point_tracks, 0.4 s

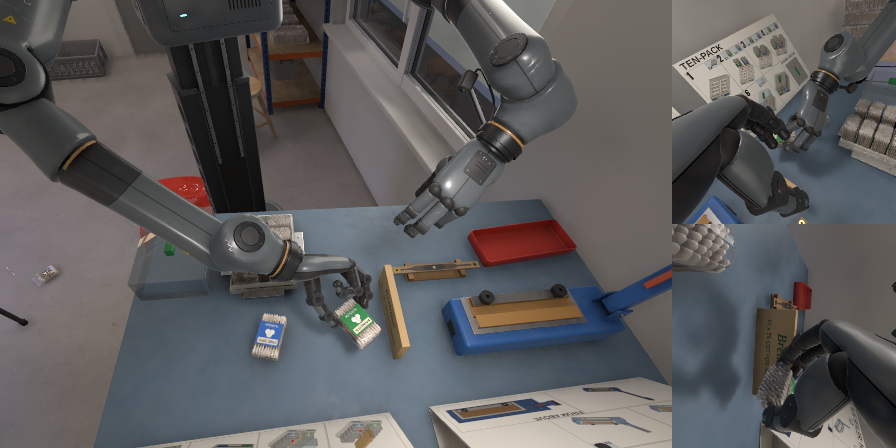R 19 148 566, 43 88 21, 76 -47 44, 43, tips 16 16 123, 26 75 124, 6 76 125, -13 41 58. L 128 -28 529, -42 41 81, 47 -67 58, 61, tips 16 -8 124, 27 -86 125, 6 -86 125, -13 -40 66. Camera 617, 8 -62 -78
0: (315.4, 248.2, 0.542)
1: (331.8, 319.0, 0.553)
2: (359.0, 297.6, 0.580)
3: (0.016, 0.016, 0.123)
4: (0.026, 0.075, 0.124)
5: (0.006, 0.076, 0.125)
6: (-0.013, 0.041, 0.058)
10: (469.9, 164.9, 0.432)
11: (421.6, 190.6, 0.552)
12: (405.2, 222.4, 0.505)
13: (0.016, -0.008, 0.124)
14: (0.027, -0.086, 0.125)
15: (0.006, -0.086, 0.125)
16: (-0.013, -0.040, 0.066)

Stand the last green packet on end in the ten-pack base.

0: (315.6, 202.4, 0.566)
1: (351.4, 263.0, 0.569)
2: (366.9, 245.4, 0.593)
3: (0.018, 0.033, 0.121)
4: (0.025, 0.067, 0.123)
5: (0.006, 0.067, 0.123)
6: (-0.013, 0.042, 0.058)
10: (469.8, 164.5, 0.432)
11: (421.6, 190.3, 0.553)
12: (405.1, 222.3, 0.505)
16: (-0.013, -0.041, 0.066)
